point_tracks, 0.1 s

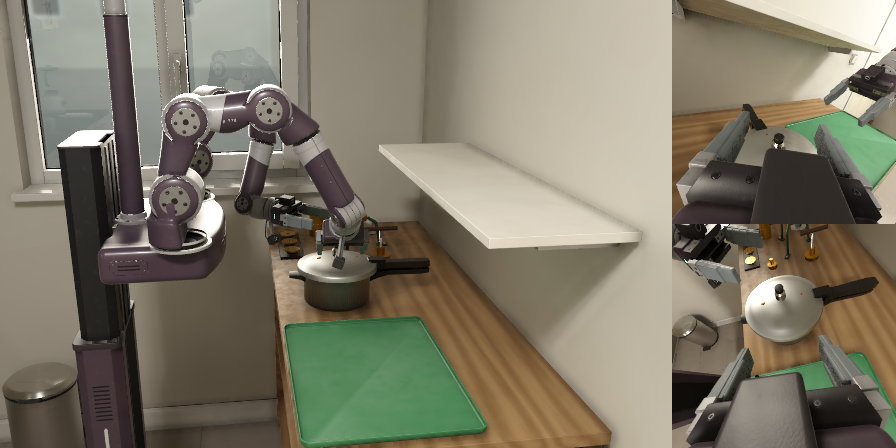R 12 59 1596, -5 39 92, 100 -1 6, 94. L -51 -15 1783, 90 19 -38, -42 29 -86, 94. Base. Camera 1601, 0 -96 -29
0: (342.9, 228.1, 1.486)
1: (316.8, 247.3, 1.593)
2: (362.8, 246.5, 1.600)
10: (278.4, 209.9, 1.829)
11: (306.9, 223.7, 1.734)
12: (325.3, 212.1, 1.832)
base: (0.000, 0.000, 0.000)

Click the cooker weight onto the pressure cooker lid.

0: (342.9, 227.6, 1.483)
1: (316.7, 246.8, 1.590)
2: (362.8, 246.0, 1.597)
10: (274.6, 202.4, 1.827)
11: (302.8, 215.7, 1.732)
12: (321.6, 204.6, 1.830)
